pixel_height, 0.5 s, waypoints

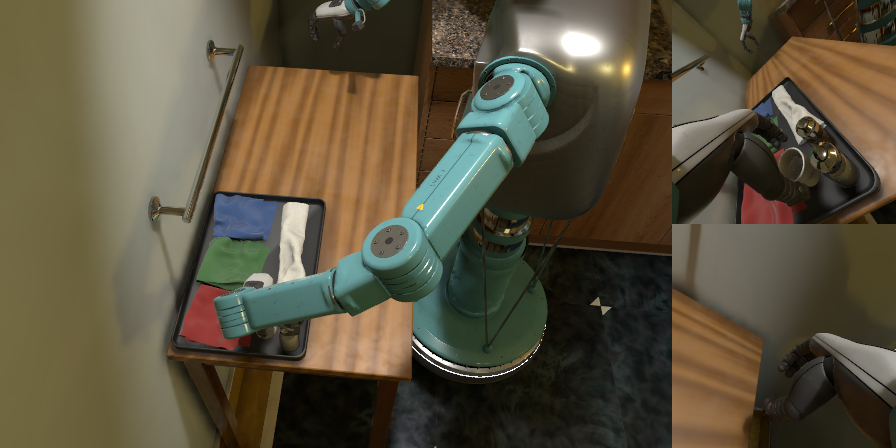R -27 985 1331, -13 99 6, -88 -14 45, 45, tips 15 16 124, 21 77 125, 4 77 125. L -138 1030 544, 0 100 0, 0 0 -100, 70, tips 15 -5 124, 21 -89 125, 4 -89 125. Base. Camera 1107, 0 81 59, 100 0 0

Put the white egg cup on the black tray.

R325039122500501500499t500500500i500499500m500499500 L265299130500499500507t500503500i500497500m500496500 B500500500
